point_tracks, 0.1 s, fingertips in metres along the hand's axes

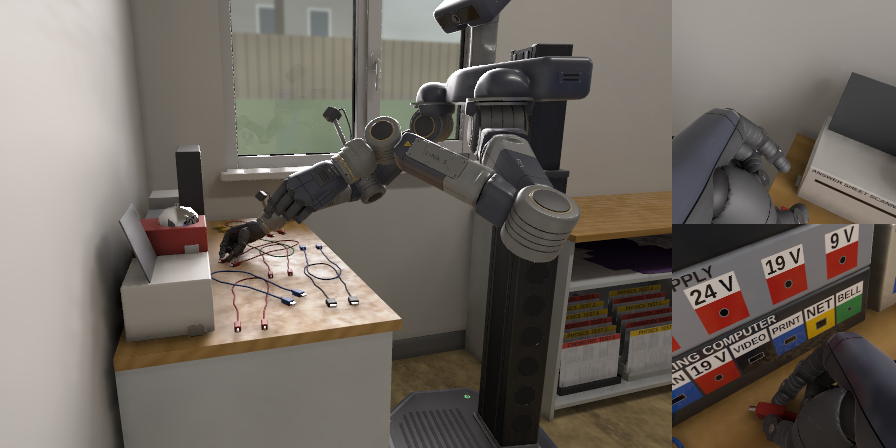R -318 96 1327, -36 81 -46, -87 -11 48, 0, tips 17 35 124, 17 56 125, 6 43 70, -10 40 62, -21 39 56. L -108 -24 864, -61 57 55, 56 -19 81, 18, tips 15 -24 124, 16 -70 125, 6 -43 75, -10 -40 66, -22 -39 60. Base. Camera 1175, 0 -97 -23
0: (243.7, 222.6, 1.382)
1: (227.7, 256.9, 1.322)
2: (222.3, 255.9, 1.332)
3 thumb: (0.017, 0.035, 0.124)
4 index: (0.017, 0.056, 0.125)
5 middle: (0.006, 0.043, 0.070)
6 ring: (-0.010, 0.040, 0.062)
7 little: (-0.021, 0.039, 0.056)
10: (314.5, 169.8, 0.798)
11: (283.9, 208.8, 0.879)
12: (270.6, 212.2, 0.848)
13 thumb: (0.015, -0.024, 0.124)
14 index: (0.016, -0.070, 0.125)
15 middle: (0.006, -0.043, 0.075)
16 ring: (-0.010, -0.040, 0.066)
17 little: (-0.022, -0.039, 0.060)
base: (0.000, 0.000, 0.000)

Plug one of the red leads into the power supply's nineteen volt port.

0: (244.8, 217.1, 1.380)
1: (227.8, 251.0, 1.321)
2: (222.7, 249.9, 1.331)
3 thumb: (0.017, 0.052, 0.118)
4 index: (0.019, 0.038, 0.117)
5 middle: (0.006, 0.043, 0.067)
6 ring: (-0.010, 0.040, 0.059)
7 little: (-0.020, 0.040, 0.055)
10: (314.2, 169.8, 0.798)
11: (283.6, 208.9, 0.880)
12: (270.2, 212.2, 0.848)
13 thumb: (0.015, -0.023, 0.124)
14 index: (0.015, -0.070, 0.125)
17 little: (-0.021, -0.039, 0.060)
